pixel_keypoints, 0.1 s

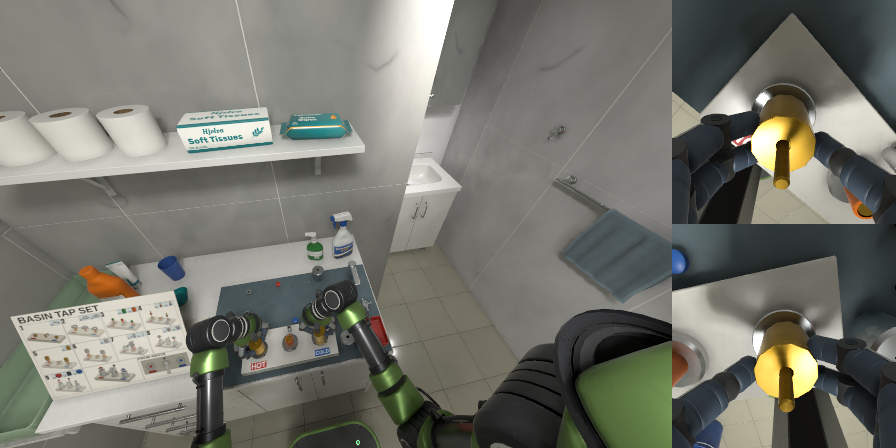R -58 361 759, 1 72 69, 100 -6 6, 31, tips 0 -24 144, 12 24 146, -12 24 146. L -260 391 729, -1 73 68, 63 -53 58, 31, tips 0 25 144, 12 -24 146, -12 -22 146. Base. Camera 1792, 0 -73 -69

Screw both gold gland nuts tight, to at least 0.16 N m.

R481634500478654509488661491t500530486i500476491m500476491 L409654500425674487414680514t500473489i500521493m500517494 B500500500
